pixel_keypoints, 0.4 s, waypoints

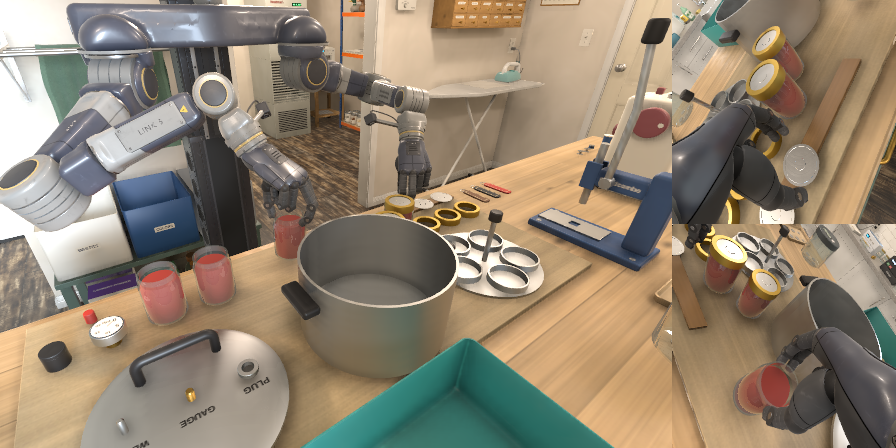R -88 -18 674, -1 87 50, 94 17 -29, 51, tips 15 12 124, 24 78 125, 7 77 125, -10 40 59, -21 40 53. L 167 -69 893, -1 86 51, 2 -51 86, 68, tips 15 -5 124, 23 -88 125, 6 -88 125, -10 -40 66, -21 -39 59. Base. Camera 450, 0 -86 -50

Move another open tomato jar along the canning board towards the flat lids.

R473398561462479556487488557t501517498i499490499m499491498r499501498l500501499 L571389500563446504568471497t500500500i500500500m500500500r500500500l500500500 B500500500
